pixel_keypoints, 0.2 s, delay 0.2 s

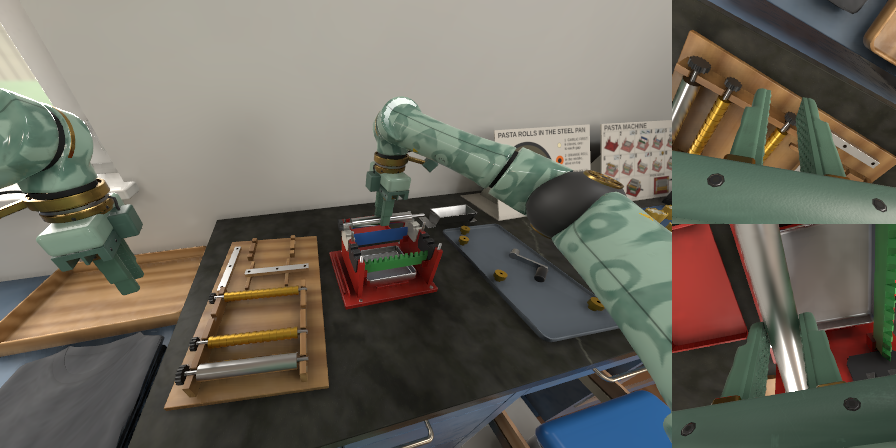R 111 -17 542, -1 83 56, 23 55 -80, 24. L -318 85 347, 1 84 54, -46 -48 75, 22. Base. Head -12 34. Camera 1349, 0 -82 -57

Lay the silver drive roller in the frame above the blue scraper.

R551424511542490492545496528 L247479499298567499292594499 B500500500
